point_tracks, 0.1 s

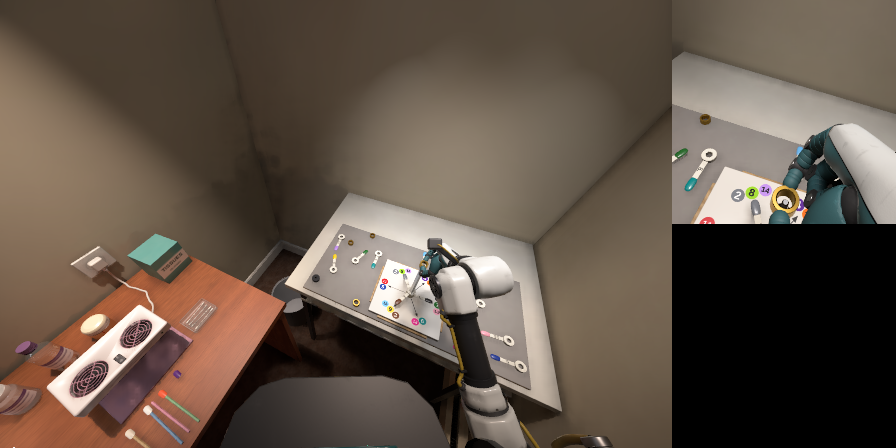R 249 121 644, -37 49 79, 48 -63 61, 9, tips 18 30 107, 18 63 108, 7 45 64, -10 42 58, -22 41 52. Base. Camera 1516, 0 -70 -71
0: (454.4, 248.4, 0.549)
1: (420.2, 268.7, 0.635)
2: (422.7, 261.2, 0.653)
3: (0.018, 0.030, 0.107)
4: (0.018, 0.063, 0.108)
5: (0.007, 0.045, 0.064)
6: (-0.010, 0.042, 0.058)
7: (-0.022, 0.041, 0.052)
base: (0.000, 0.000, 0.000)

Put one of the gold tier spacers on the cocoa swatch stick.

0: (452.4, 251.3, 0.557)
1: (419.3, 269.7, 0.646)
2: (421.0, 264.6, 0.658)
3: (0.018, 0.033, 0.105)
4: (0.019, 0.058, 0.106)
5: (0.007, 0.044, 0.064)
base: (0.000, 0.000, -0.001)
